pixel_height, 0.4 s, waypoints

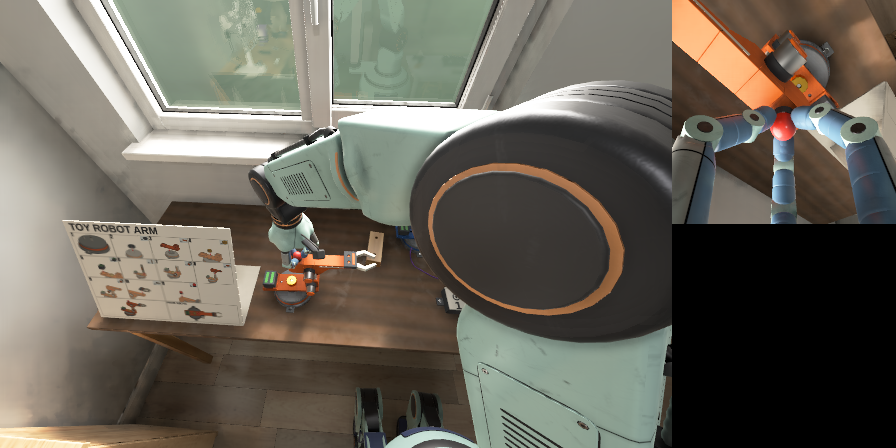R -98 519 317, -1 100 4, -97 0 -26, 14, tips 0 -16 146, 13 8 146, -13 7 146. Base. Camera 724, 0 78 63, 100 0 0

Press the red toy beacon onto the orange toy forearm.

R296255203500500500505t500497500i503502500m497502500 B500500500
